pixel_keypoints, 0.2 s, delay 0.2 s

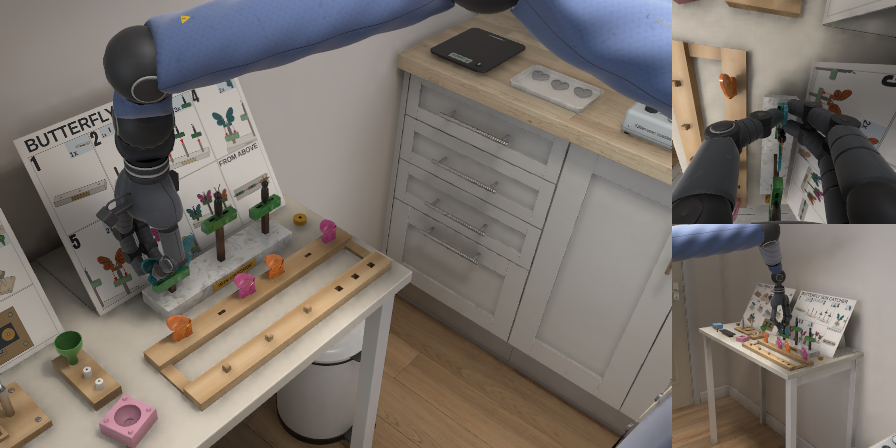R -280 61 1076, -12 75 65, -77 -49 41, 2, tips 0 -14 176, 15 12 178, -15 10 178. Base. Camera 844, 6 -77 -63

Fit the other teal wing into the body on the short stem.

R317446488325551481309532487t500493500i500507500m500509500 B500500499
